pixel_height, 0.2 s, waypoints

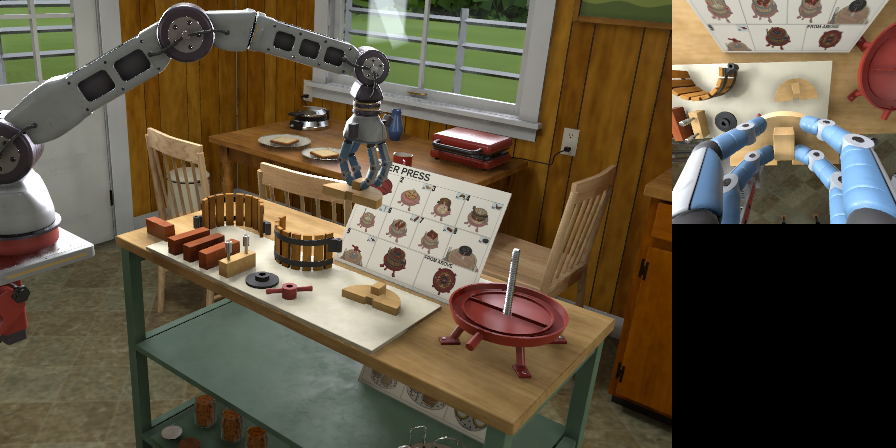R 80 448 1451, 1 100 0, 77 0 -64, 36, tips 18 -26 147, 18 26 146, -18 17 146, -18 -17 146. Base. Camera 759, 2 36 93, 100 -4 0

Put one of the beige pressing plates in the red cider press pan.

R362179309500500500501t500500500i500500500m500484493r500516493 B500500500
